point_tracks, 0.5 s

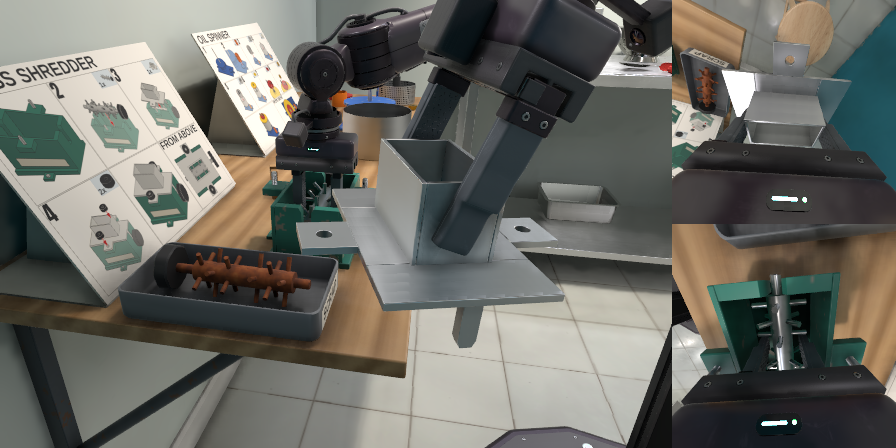R -27 -17 739, 0 90 43, -98 -8 17, 42. L 59 -17 308, -39 86 34, 17 43 -89, 86. Base. Camera 351, 1 -90 -43
0: (316.1, 134.1, 0.687)
1: (337.4, 213.5, 0.734)
2: (297.7, 210.3, 0.744)
10: (528.0, 4.3, 0.268)
11: (461.1, 233.1, 0.261)
12: (403.2, 168.1, 0.355)
base: (0.000, 0.000, 0.000)

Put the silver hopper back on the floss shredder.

0: (316.3, 127.6, 0.683)
1: (338.0, 207.8, 0.729)
2: (297.6, 204.7, 0.740)
10: (528.3, 2.2, 0.268)
11: (457.1, 226.2, 0.266)
12: (406.0, 169.4, 0.350)
